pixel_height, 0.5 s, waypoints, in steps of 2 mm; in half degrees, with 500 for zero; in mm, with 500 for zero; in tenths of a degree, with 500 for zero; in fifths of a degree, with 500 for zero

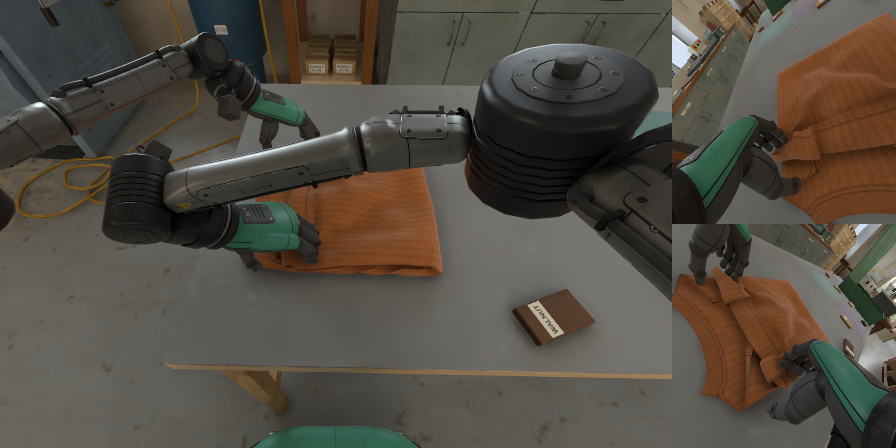R -88 395 248, 1 100 0, 87 -1 49, 56, tips 15 12 124, 21 82 126, 4 82 125, -13 82 121, -28 84 109. L -89 395 477, 0 100 0, -94 0 -33, 55, tips 15 -11 125, 21 -82 125, 4 -82 125, -12 -83 121, -27 -84 109. Base. Head 0 42. Camera 1238, 0 79 61, 100 0 0

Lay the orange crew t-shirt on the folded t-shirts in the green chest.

R269235445500500500499t500500500i500501500m499501500r500499500l500500500 L284136444500500500501t500500500i500500500m500499500r500500500l500500500 B500500500
